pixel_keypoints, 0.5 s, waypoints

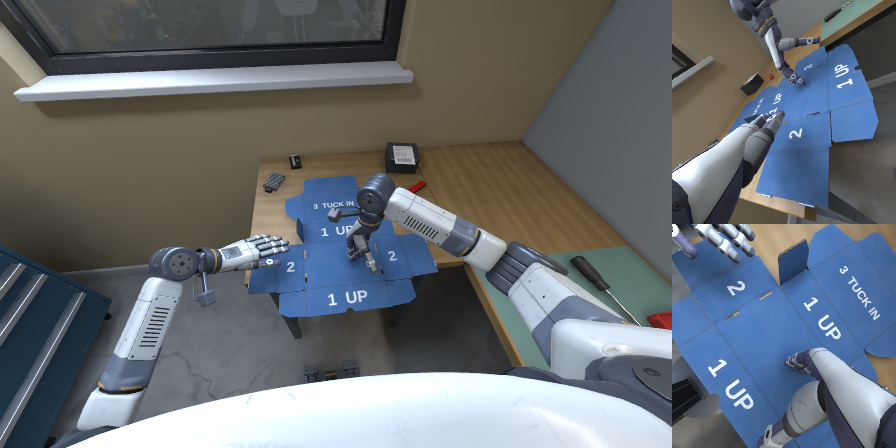R 73 109 662, 20 96 22, -39 -13 91, 96, tips 15 -12 123, 21 106 124, 4 106 125, -12 108 121, -28 104 102. L -217 132 672, 13 52 84, -78 58 -24, 29, tips 55 -104 74, 27 -143 97, 4 -153 102, -18 -145 97, -40 -122 85. Base. Head -7 52. Camera 1502, 0 -62 -79

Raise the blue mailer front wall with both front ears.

R518499524536568516516554514t500500500i500501499m498522493r499517493 L378603405395631418409615418t498499500i500500500m500500500r500500500
